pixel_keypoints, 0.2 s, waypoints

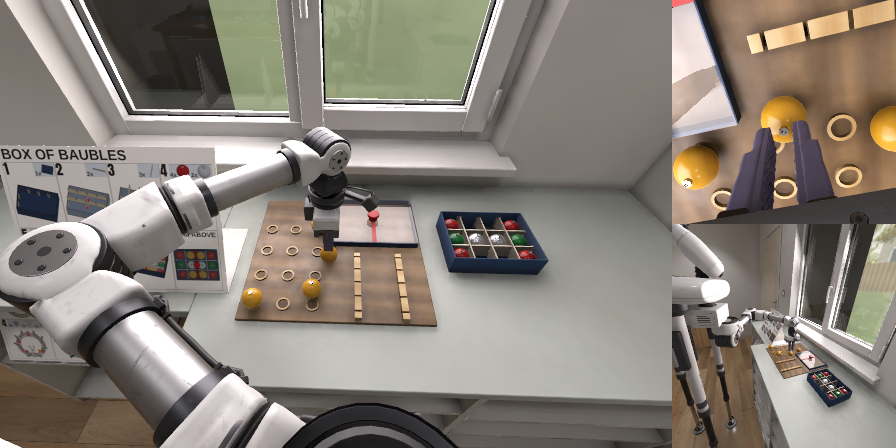R -16 39 652, 0 71 71, -3 71 -71, 14. Base. Head 16 45. Camera 559, 0 -71 -71

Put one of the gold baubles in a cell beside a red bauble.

R492468512493520511492538511 B500500500
